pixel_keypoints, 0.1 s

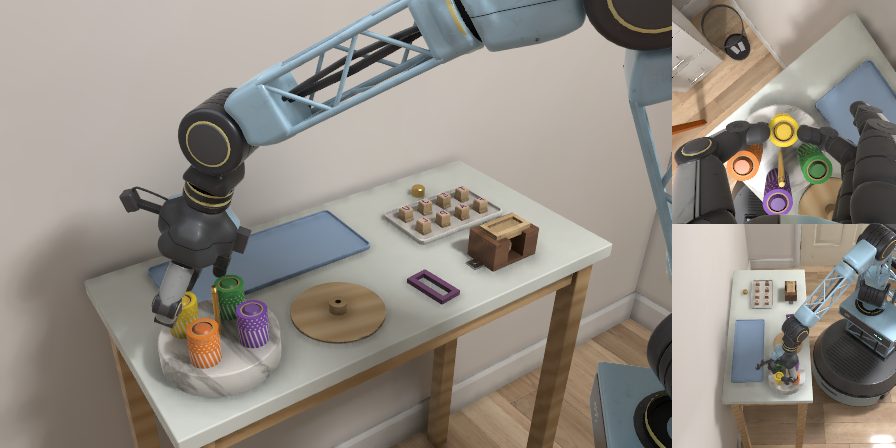R -216 103 961, -32 76 57, 17 -54 82, 32, tips 0 -29 158, 30 95 177, 0 26 160, -30 95 177. Camera 676, -1 -86 -52

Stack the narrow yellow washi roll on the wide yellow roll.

R361513500339624506348598494t500503499i500500500m500494498r500500500
